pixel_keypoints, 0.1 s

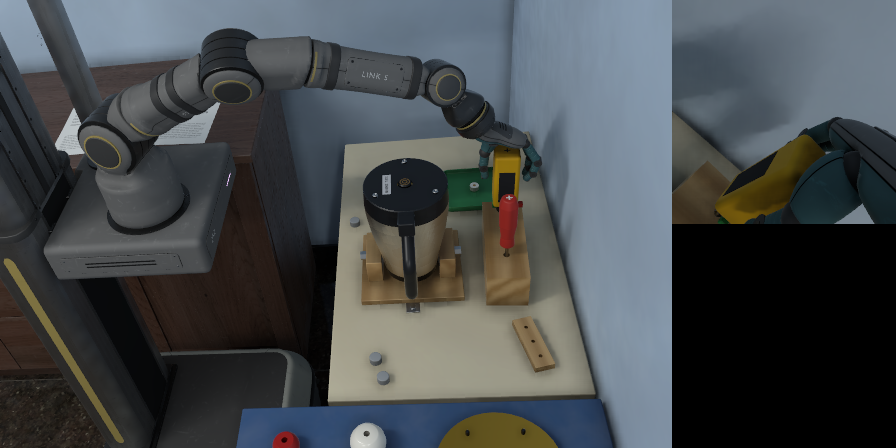R 287 -87 1193, 12 73 67, 99 -1 -17, 54, tips 13 4 105, 18 71 105, 4 72 105. Base. Camera 952, -13 -73 -67

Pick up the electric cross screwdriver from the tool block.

R671337504648427503688425504t500508500i500497500m500498500 B500500500
